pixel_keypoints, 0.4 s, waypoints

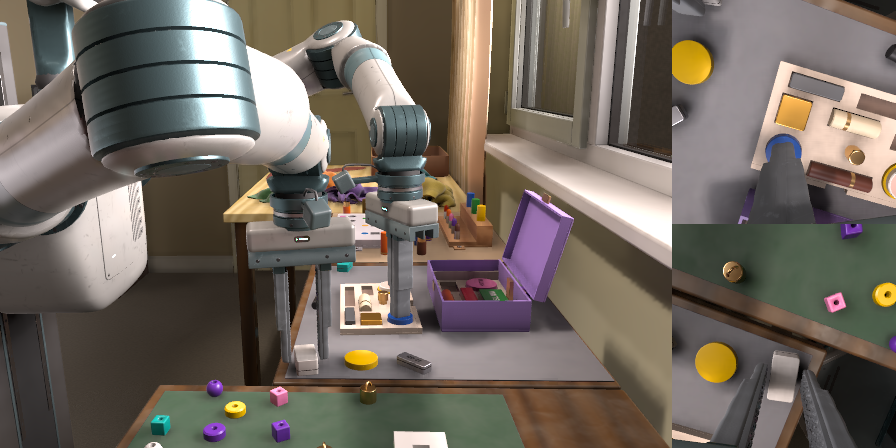R -40 160 768, 2 97 23, -99 6 -14, 35. L 95 124 887, 3 97 23, -41 -20 89, 0. Base. Camera 1091, -2 -97 -23

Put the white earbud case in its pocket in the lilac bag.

R466551500484683498453687501 L562528505559640506566646506 B500500500
